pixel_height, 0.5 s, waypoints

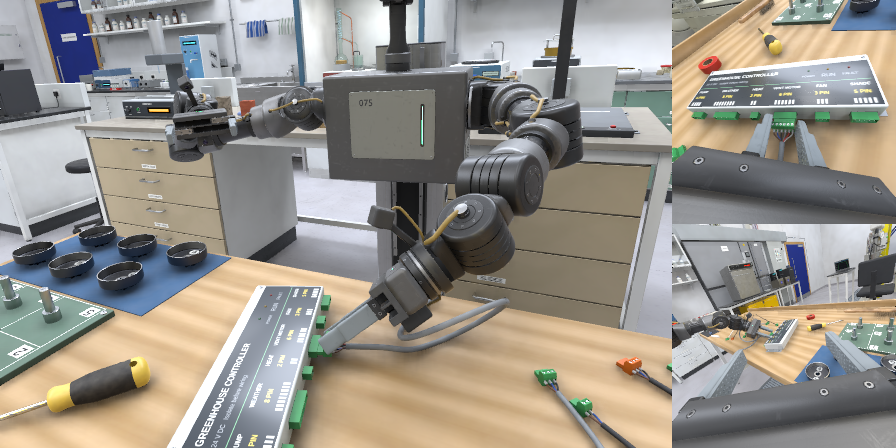R -272 143 885, 26 7 -96, -96 3 -26, 110. L -22 324 452, -83 54 -13, 11 39 91, 32. Camera 356, -2 37 93, 100 6 0

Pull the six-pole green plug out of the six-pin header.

R204131216500500501500 L358336033500499499484
